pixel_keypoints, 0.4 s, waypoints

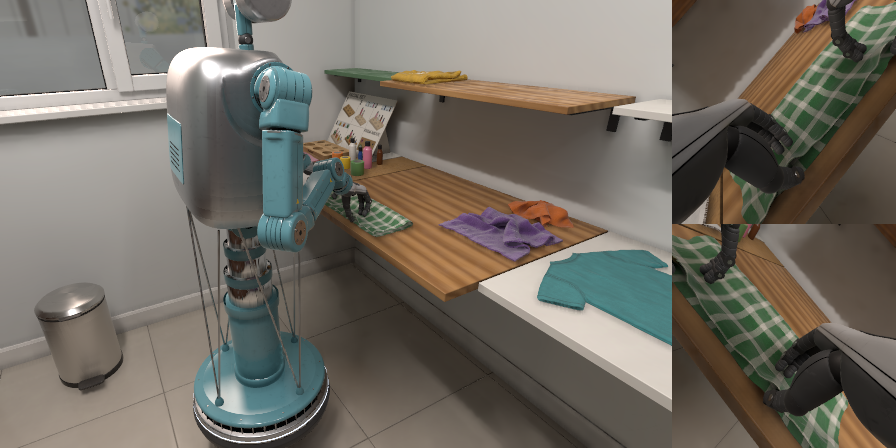R 66 -29 1336, 12 86 50, 70 -43 57, 30, tips 15 24 125, 21 69 125, 4 70 125. L -29 -96 1482, 16 88 44, -95 26 -16, 31, tips 15 -24 124, 21 -70 125, 4 -69 125. Base. Camera 1328, -2 -91 -41

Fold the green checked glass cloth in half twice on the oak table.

R515433500508491488521483495t500499500i500501500m500500500 L485410497480460494491458495t500500500i500501500m500500500
